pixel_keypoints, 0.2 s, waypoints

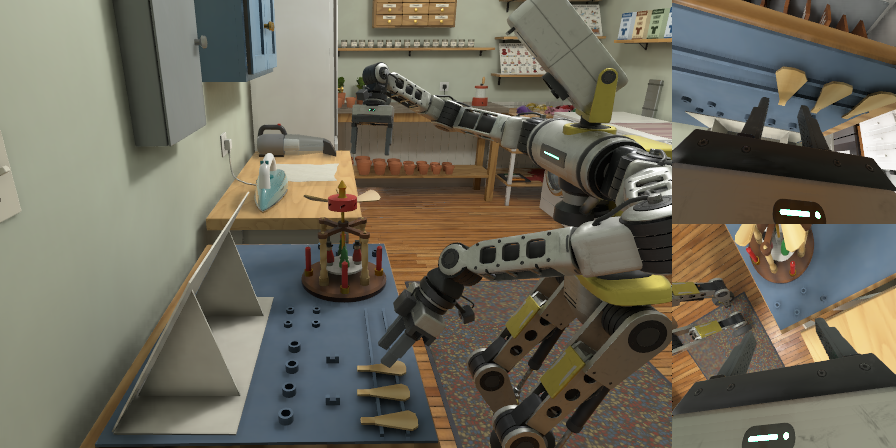R 96 -206 1290, -8 100 2, -97 -8 23, 83. L 93 228 833, -57 77 29, 1 36 -93, 41. Base. Camera 562, 0 -94 -35

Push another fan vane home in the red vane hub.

R536325500 L591625506552714502547679508 B500500500
